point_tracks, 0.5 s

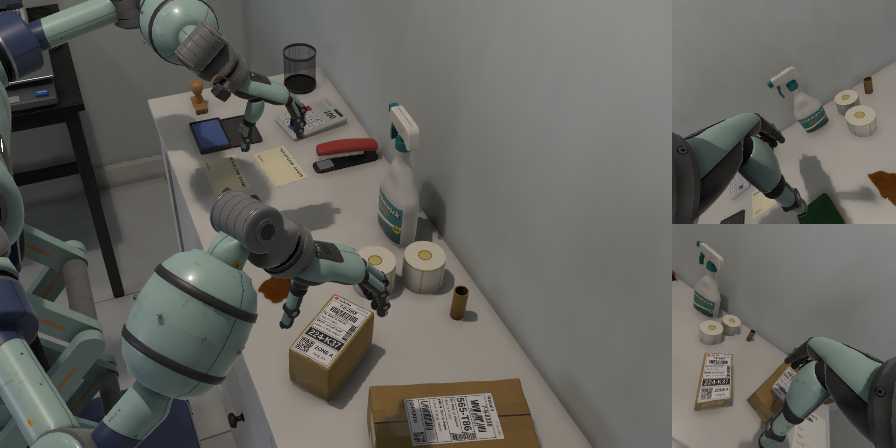R -7 107 951, -2 74 67, 93 -23 29, 96, tips 15 -12 123, 21 106 124, 4 106 125, -13 107 122. L -113 -153 1316, -1 73 68, -90 28 -32, 87, tips 15 3 125, 21 -98 126, 4 -100 125, -12 -100 122. Camera 1012, 2 -74 -68
0: (331.5, 238.7, 0.870)
1: (286.7, 319.2, 0.934)
2: (371.1, 294.9, 0.967)
3: (0.015, -0.012, 0.123)
4: (0.021, 0.106, 0.124)
5: (0.004, 0.106, 0.125)
6: (-0.013, 0.107, 0.122)
10: (267.8, 77.8, 1.234)
11: (242.6, 144.0, 1.299)
12: (298.8, 129.2, 1.333)
13: (0.015, 0.003, 0.125)
14: (0.021, -0.098, 0.126)
15: (0.004, -0.100, 0.125)
16: (-0.012, -0.100, 0.122)

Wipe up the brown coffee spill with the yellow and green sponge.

0: (331.3, 238.6, 0.870)
1: (286.7, 319.2, 0.934)
2: (371.1, 294.9, 0.967)
10: (249.8, 124.7, 1.319)
11: (226.9, 186.5, 1.379)
12: (279.7, 168.2, 1.421)
13: (0.015, 0.006, 0.124)
14: (0.021, -0.099, 0.125)
15: (0.004, -0.099, 0.125)
16: (-0.012, -0.099, 0.122)
